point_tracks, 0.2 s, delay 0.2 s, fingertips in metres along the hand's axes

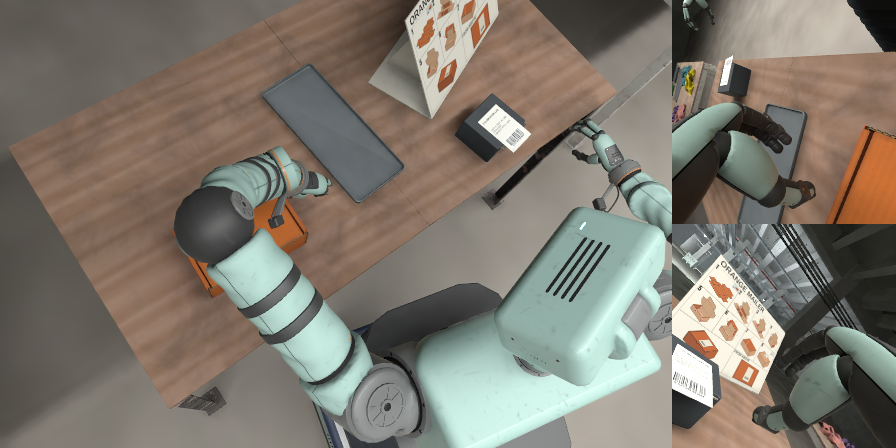R 539 -187 1207, -37 -32 87, -24 -87 -43, 44, tips 12 11 104, 18 68 105, 4 67 105. L -66 -63 1095, -31 14 94, -93 15 -33, 44, tips 13 -11 104, 17 -68 106, 3 -68 105. Base. Camera 1179, 12 -34 -93
0: (618.9, 151.0, 1.103)
1: (575.4, 153.1, 1.221)
2: (573.8, 126.4, 1.193)
3 thumb: (0.012, 0.011, 0.104)
4 index: (0.018, 0.068, 0.105)
5 middle: (0.004, 0.067, 0.105)
10: (319.5, 179.8, 0.982)
11: (287.7, 194.3, 1.084)
12: (317.4, 190.3, 1.105)
13 thumb: (0.013, -0.011, 0.104)
14 index: (0.017, -0.068, 0.106)
15 middle: (0.003, -0.068, 0.105)
base: (0.000, 0.000, 0.000)

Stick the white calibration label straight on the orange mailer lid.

0: (614.3, 150.9, 1.127)
1: (566.4, 151.4, 1.237)
2: (564.9, 130.1, 1.212)
3 thumb: (0.012, 0.016, 0.104)
4 index: (0.018, 0.061, 0.105)
5 middle: (0.004, 0.061, 0.105)
10: (319.0, 179.7, 0.982)
11: (288.2, 194.2, 1.085)
12: (316.2, 190.4, 1.105)
13 thumb: (0.013, -0.013, 0.104)
14 index: (0.017, -0.065, 0.106)
15 middle: (0.003, -0.066, 0.105)
